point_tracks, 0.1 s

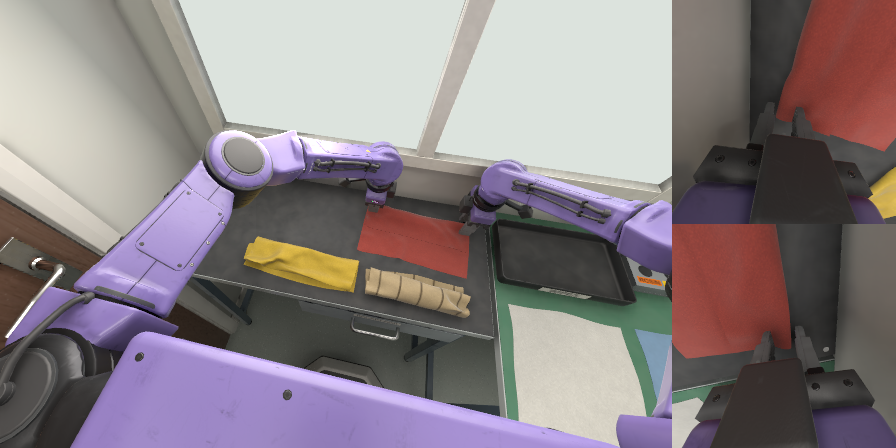R 362 3 775, 2 47 88, 22 -86 46, 32. L 113 -61 812, 4 36 93, -22 91 -34, 28. Base. Head 12 58. Camera 1478, 0 -53 -85
0: (484.2, 200.9, 0.669)
1: (464.4, 232.2, 0.764)
2: (464.6, 216.2, 0.787)
10: (377.7, 181.7, 0.700)
11: (372.2, 209.4, 0.804)
12: (375.0, 194.8, 0.820)
base: (0.000, 0.000, 0.000)
head: (0.211, 1.013)

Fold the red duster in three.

0: (483.6, 201.4, 0.674)
1: (464.0, 232.9, 0.767)
2: (464.2, 217.0, 0.791)
10: (377.5, 181.2, 0.706)
11: (371.9, 210.0, 0.808)
12: (374.7, 195.8, 0.826)
